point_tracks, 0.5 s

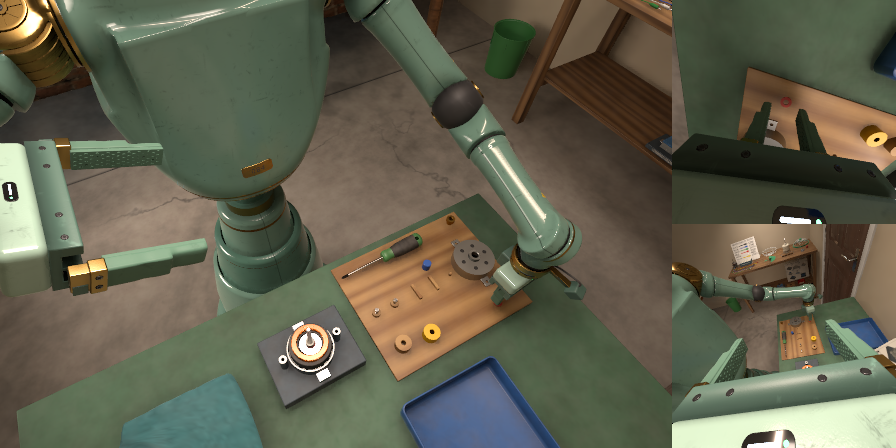R -147 -21 363, 79 -14 60, 49 73 -47, 110. L 343 139 842, 0 56 83, -84 45 -31, 36. Base. Camera 820, 0 -57 -82
0: (-10.3, 217.5, 0.291)
1: (145.7, 150.4, 0.393)
2: (191.3, 255.9, 0.332)
10: (526.9, 263.0, 0.743)
11: (494.4, 298.7, 0.834)
12: (514.0, 284.8, 0.851)
base: (0.000, 0.000, 0.000)

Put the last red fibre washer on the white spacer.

0: (-10.2, 217.5, 0.291)
1: (145.7, 150.4, 0.394)
2: (191.4, 255.8, 0.332)
10: (523.3, 267.5, 0.754)
11: (491.8, 302.4, 0.844)
12: (511.2, 288.6, 0.862)
